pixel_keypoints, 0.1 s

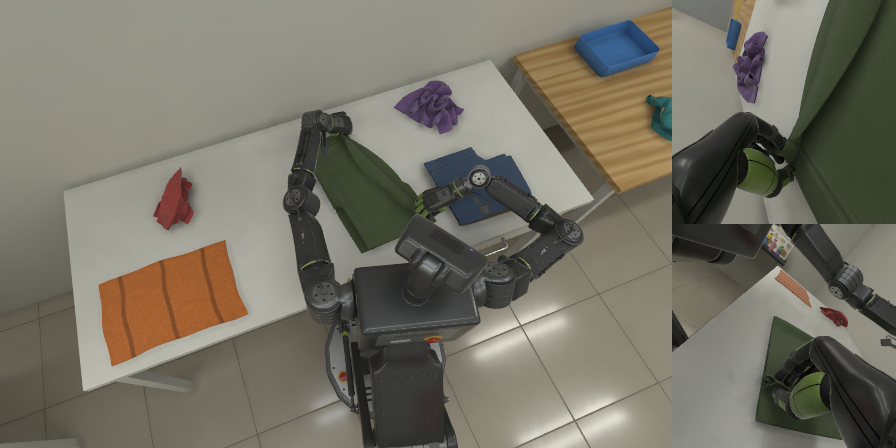R 299 -20 1372, -25 51 82, -93 12 -36, 8, tips 15 38 123, 21 61 125, 4 62 125, -12 62 121, -28 65 109. L 13 -339 1529, -10 2 99, -97 23 -11, 9, tips 15 -37 123, 21 -63 125, 4 -60 125, -12 -59 122, -28 -62 109. Base. Camera 2066, -2 -43 -90

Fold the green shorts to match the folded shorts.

R602461499594488502582491500t499488501i500504501m500503501r499504500l501503500 L505352501498366501508362501t500510502i500498500m500493501r500494500l501495500 B500500500
